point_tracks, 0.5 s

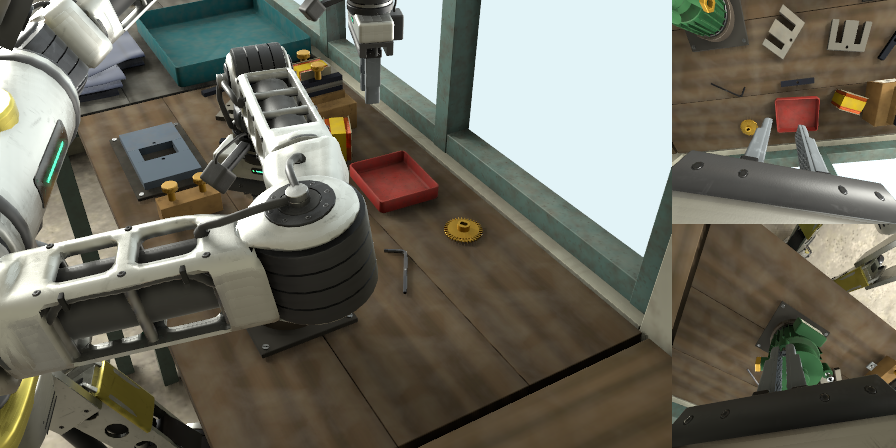R -74 14 840, 3 80 60, -95 -16 26, 8. L 50 -200 1025, 3 80 60, -12 -60 79, 34. Base. Camera 679, -3 -80 -60
0: (265.5, 148.8, 0.768)
1: (284.8, 236.3, 0.837)
2: (263.5, 232.5, 0.844)
10: (368.9, 7.5, 0.953)
11: (366.0, 79.7, 1.047)
12: (371.8, 95.8, 1.004)
base: (0.000, 0.000, 0.000)

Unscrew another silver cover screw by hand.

0: (265.4, 149.1, 0.767)
1: (282.5, 234.2, 0.840)
2: (266.0, 234.6, 0.840)
10: (369.0, 7.5, 0.953)
11: (366.1, 79.7, 1.046)
12: (372.0, 95.8, 1.004)
